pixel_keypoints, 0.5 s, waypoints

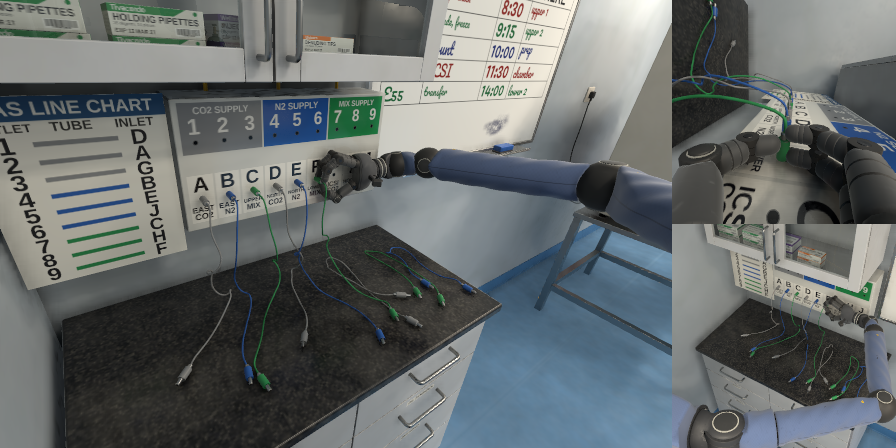R -45 -118 943, -88 25 -41, 2 -84 -54, 5, tips 0 -15 159, 15 10 159, -15 14 161. Base. Camera 644, 7 -88 -47

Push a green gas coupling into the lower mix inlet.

R519422504482438501482429506t500513491i500491495m500488493 B500500500
